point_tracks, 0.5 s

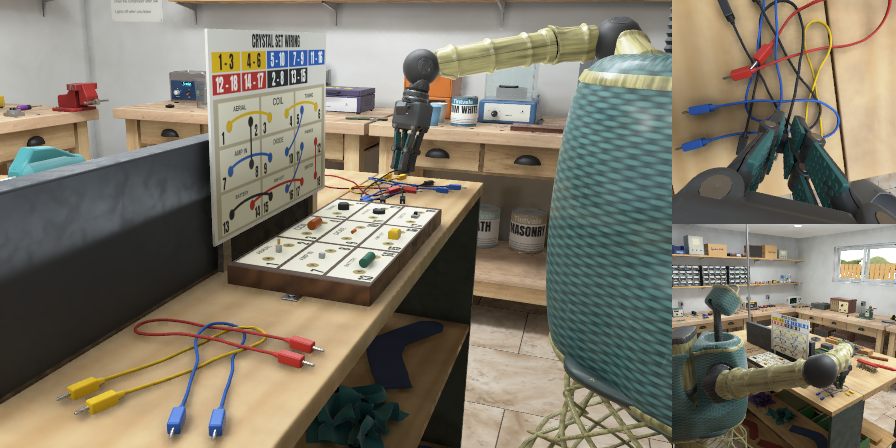R 163 -147 1568, -17 98 12, -69 -21 69, 11. Base. Camera 1219, 2 -96 -27
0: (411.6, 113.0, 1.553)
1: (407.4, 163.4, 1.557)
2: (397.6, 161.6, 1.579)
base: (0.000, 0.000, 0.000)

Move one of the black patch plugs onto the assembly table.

0: (381.9, 98.0, 1.544)
1: (382.6, 148.8, 1.558)
2: (374.4, 148.2, 1.564)
